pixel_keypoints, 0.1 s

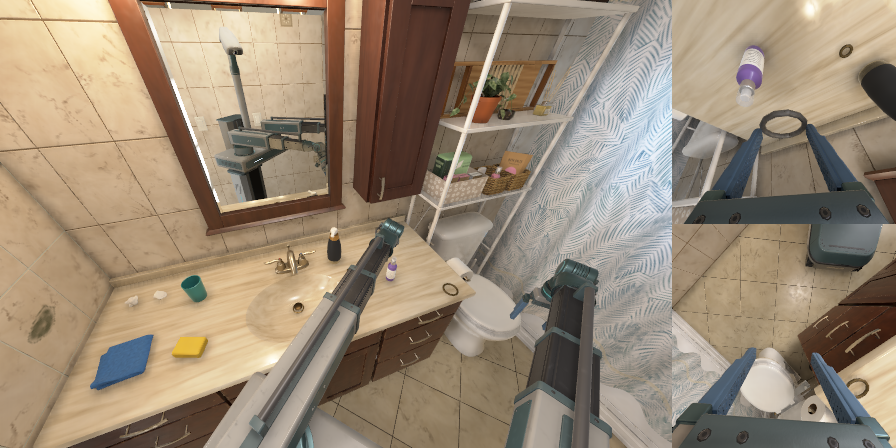R 648 324 751, 0 80 61, -90 -26 34, 80. L 211 92 982, 10 30 95, -99 -11 13, 63. Camera 1711, 0 -79 -61

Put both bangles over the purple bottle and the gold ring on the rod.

R711611500 L557527475546534478562538477
